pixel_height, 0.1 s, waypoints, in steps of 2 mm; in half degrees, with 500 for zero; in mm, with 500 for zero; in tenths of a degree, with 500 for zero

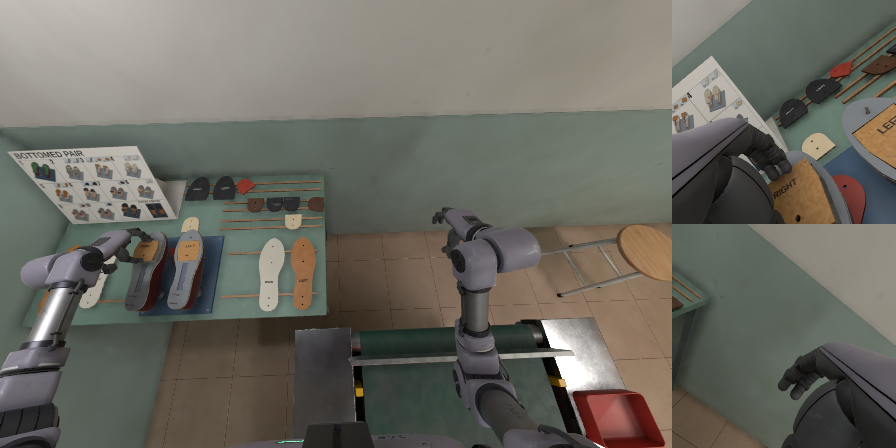R 299 595 223, 0 100 0, -4 0 100, 71, tips 15 4 125, 24 89 125, 5 89 125, -11 40 66, -27 38 59. L -636 710 213, 1 100 2, 3 2 -100, 52, tips 14 -14 124, 24 -80 125, 5 -82 125, -12 -43 57, -28 -40 51. Base. Camera 1652, 0 92 39, 100 0 0

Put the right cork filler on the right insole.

R441233528500499499500t500500500i500501500m500500500r500500500l500500499 L145250463500500500486t502484497i500507499m500508498r500500500l500500501 B500500500
